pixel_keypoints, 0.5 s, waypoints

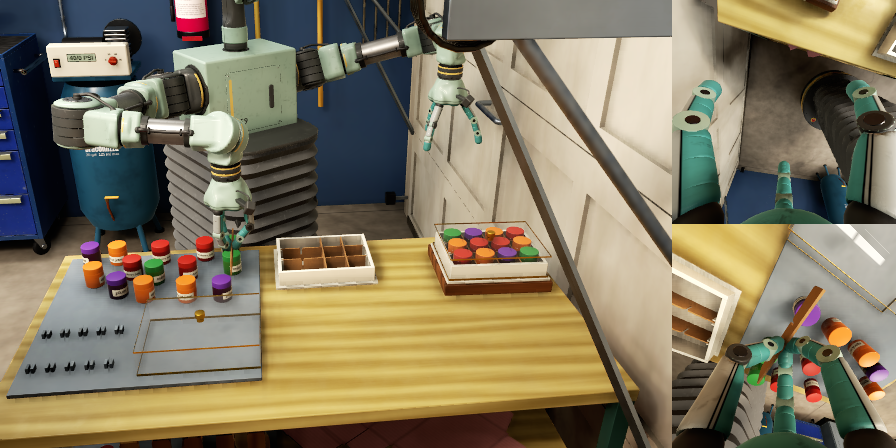R -219 40 1366, -1 90 44, -99 4 -11, 0, tips 0 -8 147, 6 6 146, -6 6 146. L 270 -217 1629, -1 89 45, -62 35 -70, 142, tips 0 82 147, 71 -41 147, -71 -41 147. Base. Camera 769, 0 -89 -45

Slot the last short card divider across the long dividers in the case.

R458432569465505566453507566t500515491i485490490m515490490 L611298500 B500500500
